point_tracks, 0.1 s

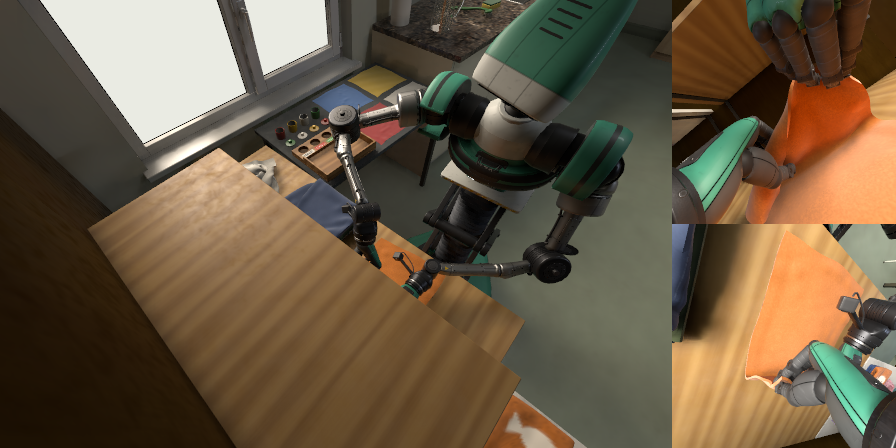R 48 161 916, -51 84 17, 72 31 62, 0, tips 15 42 124, 21 49 125, 5 51 125, -12 47 122, -28 49 110. L 125 286 899, -51 81 28, 53 4 85, 9, tips 15 -34 125, 21 -57 126, 4 -59 125, -13 -57 122, -28 -59 109. Base. Camera 949, -6 -58 -81
0: (372.1, 243.3, 0.896)
1: (348.7, 275.6, 0.910)
2: (353.2, 276.9, 0.923)
3: (0.015, 0.042, 0.124)
4: (0.021, 0.049, 0.125)
5: (0.005, 0.051, 0.125)
6: (-0.012, 0.047, 0.122)
7: (-0.028, 0.049, 0.110)
10: (400.2, 288.9, 0.866)
11: (379.1, 318.3, 0.912)
12: (375.1, 320.5, 0.887)
13: (0.015, -0.034, 0.125)
14: (0.021, -0.057, 0.126)
15: (0.004, -0.059, 0.125)
16: (-0.013, -0.057, 0.122)
17: (-0.028, -0.059, 0.109)
base: (0.000, 0.000, 0.000)

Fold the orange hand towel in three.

0: (372.0, 243.3, 0.896)
1: (348.6, 275.6, 0.910)
2: (353.2, 276.9, 0.923)
3: (0.022, 0.086, 0.096)
4: (0.018, 0.023, 0.111)
5: (0.005, 0.038, 0.118)
7: (-0.028, 0.048, 0.110)
10: (401.0, 288.8, 0.868)
11: (379.3, 318.5, 0.909)
12: (376.6, 320.0, 0.892)
13: (0.015, -0.040, 0.125)
14: (0.021, -0.051, 0.126)
15: (0.004, -0.054, 0.125)
16: (-0.013, -0.051, 0.122)
17: (-0.028, -0.054, 0.109)
